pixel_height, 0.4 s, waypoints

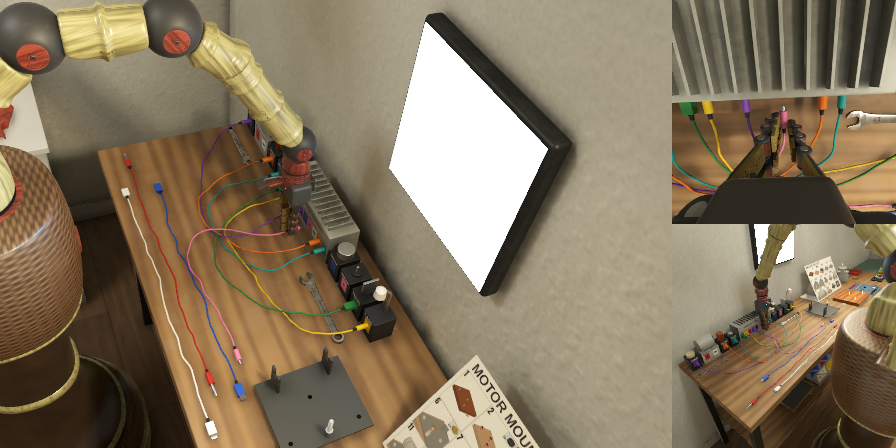R 33 1237 1114, 0 100 0, 43 0 -90, 11. Base. Camera 1290, 9 73 67, 99 -12 0

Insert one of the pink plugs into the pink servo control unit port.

R294224056500499500489
